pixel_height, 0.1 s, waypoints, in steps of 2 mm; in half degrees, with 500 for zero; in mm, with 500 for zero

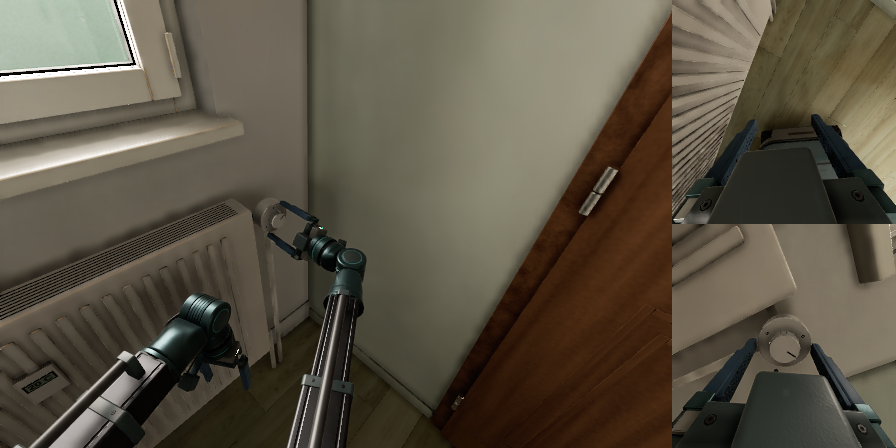R -122 458 617, -75 0 66, 34 -86 38, 80. L -207 697 330, 0 100 0, 99 0 -17, 80. Camera 1207, 3 60 80, 100 -5 0

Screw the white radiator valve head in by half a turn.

R289227375500500500500 L227379255500500500500
